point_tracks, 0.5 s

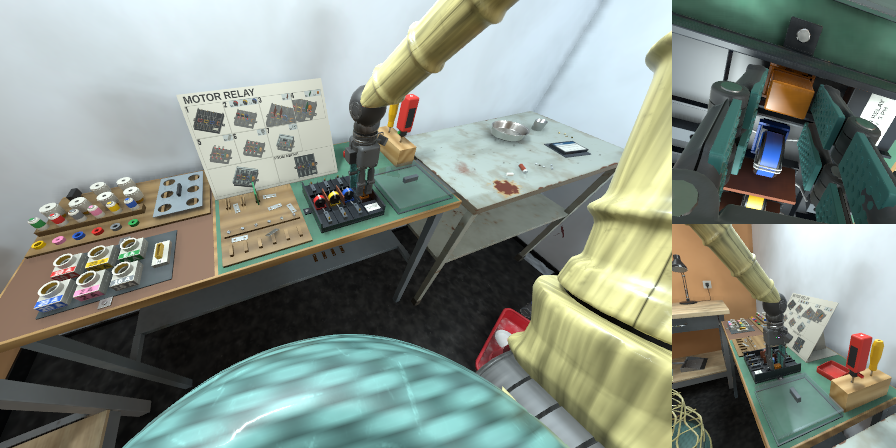R 76 -119 690, 1 67 74, 37 69 -62, 35. Camera 482, 0 -67 -74
0: (362.8, 148.7, 0.601)
1: (355.8, 179.4, 0.707)
2: (363.6, 189.7, 0.673)

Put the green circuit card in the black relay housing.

0: (345.6, 136.6, 0.575)
1: (338.4, 166.8, 0.693)
2: (351.1, 184.6, 0.634)
